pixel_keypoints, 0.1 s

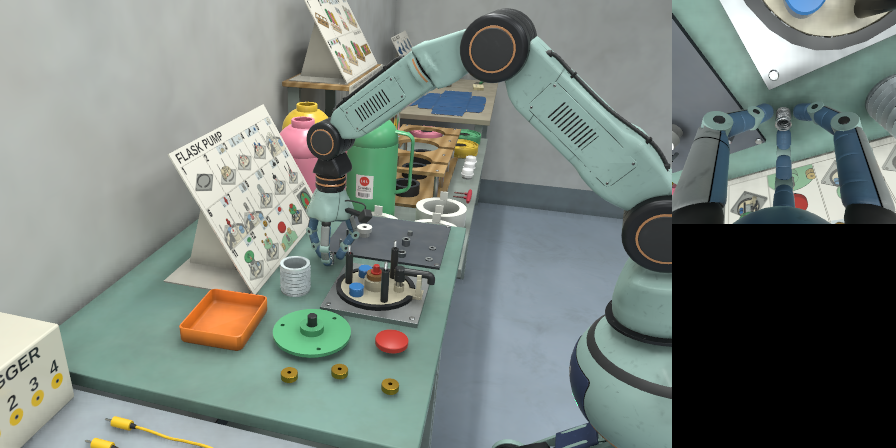R -14 64 1189, -2 91 42, -94 12 -30, 26, tips 0 -22 146, 18 10 146, -18 10 146. Base. Camera 568, 1 -91 -41

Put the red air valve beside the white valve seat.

R493465500504542501481547499t500499500i502501500m498501500 B500500500
